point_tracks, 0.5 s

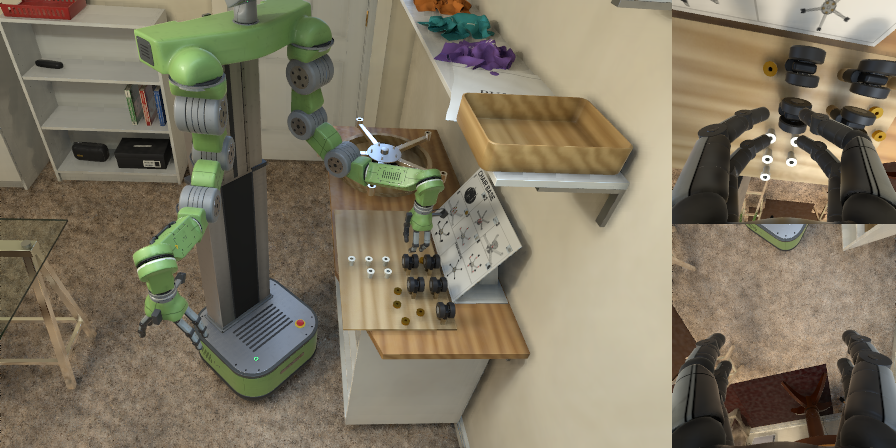R -404 272 1179, -7 75 65, 98 18 -10, 126, tips 18 -74 147, 18 74 147, -18 74 147, -18 -74 147. L 262 66 1587, -7 75 65, 18 66 -73, 32, tips 18 24 146, 18 -24 147, -18 -24 147, -18 23 147. Base. Camera 1978, 7 -75 -65
0: (164.7, 301.3, 1.101)
1: (145.0, 326.5, 1.187)
2: (200.5, 338.4, 1.172)
3: (0.018, -0.074, 0.147)
4: (0.018, 0.074, 0.147)
5: (-0.018, 0.074, 0.147)
6: (-0.018, -0.074, 0.147)
10: (419.9, 215.3, 1.508)
11: (415.5, 248.0, 1.568)
12: (410.9, 237.4, 1.606)
13: (0.018, 0.024, 0.146)
14: (0.018, -0.024, 0.147)
15: (-0.018, -0.024, 0.147)
16: (-0.018, 0.023, 0.147)
base: (0.000, 0.000, 0.000)

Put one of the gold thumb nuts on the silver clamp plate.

0: (164.5, 301.4, 1.101)
1: (144.9, 326.6, 1.187)
2: (200.3, 338.5, 1.172)
10: (408.3, 239.5, 1.435)
11: (402.6, 272.9, 1.494)
12: (401.4, 261.2, 1.533)
14: (0.018, -0.023, 0.147)
15: (-0.018, -0.023, 0.147)
16: (-0.018, 0.023, 0.146)
